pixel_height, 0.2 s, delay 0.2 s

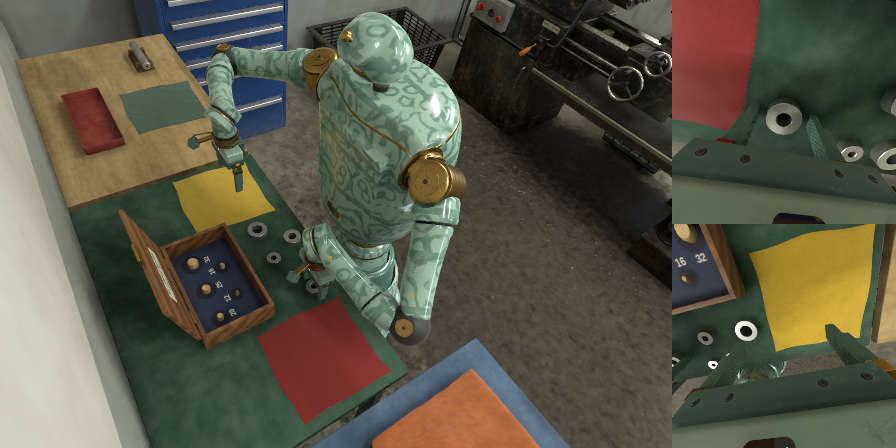R -213 911 919, 0 100 0, -54 0 84, 110. L 48 1060 653, 0 100 1, -53 0 85, 67. Base. Camera 1077, 8 77 64, 99 -10 0

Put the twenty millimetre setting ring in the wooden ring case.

L313285017500500500469 B500500500
